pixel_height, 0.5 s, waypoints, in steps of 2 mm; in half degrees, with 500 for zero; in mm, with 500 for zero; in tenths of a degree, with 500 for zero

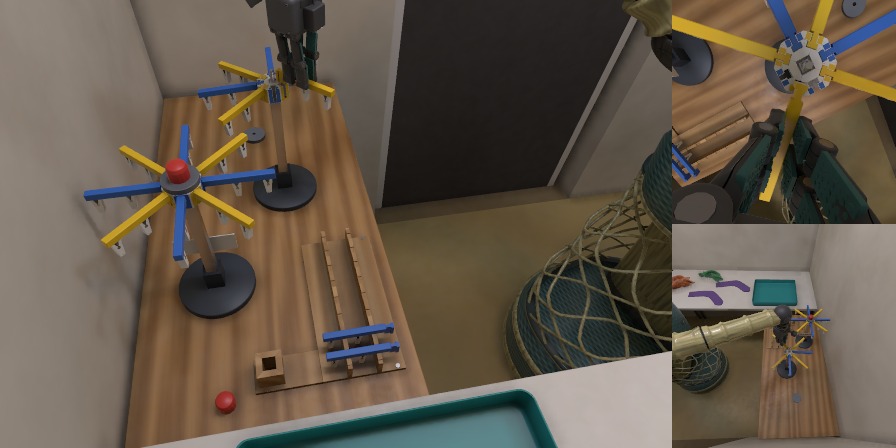R -64 445 730, 1 100 0, 57 0 82, 11. Base. Camera 1497, 0 76 65, 100 0 0

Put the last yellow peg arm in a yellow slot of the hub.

R299074523500500500489 B500500500
